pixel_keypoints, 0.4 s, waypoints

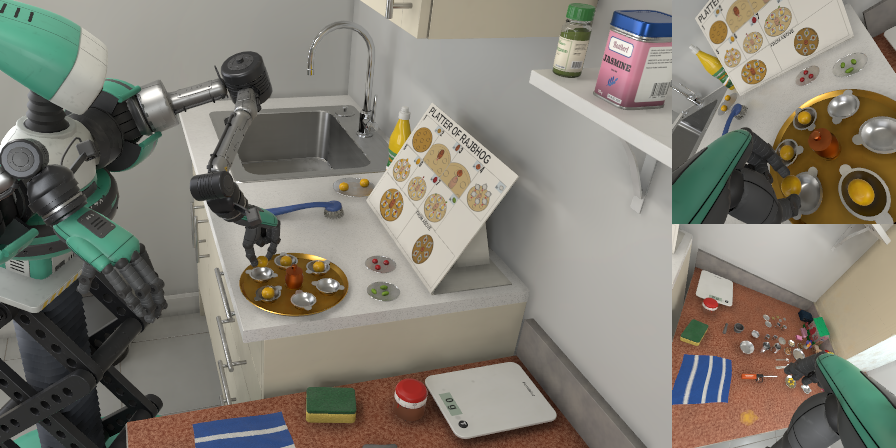R -298 99 930, -6 87 50, 96 19 -21, 96, tips 15 -12 123, 21 106 124, 4 106 125, -13 107 122, -28 104 102. L -153 69 1394, -5 86 52, -72 32 -61, 11, tips 15 -27 124, 15 -64 125, 7 -44 72, -10 -40 65, -21 -39 58. Base. Camera 813, 6 -87 -50

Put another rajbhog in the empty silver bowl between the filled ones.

R277492501t500500500 L425487505420565505430559503t500497499i500502500m500500500r500500500l500500500 B500500500
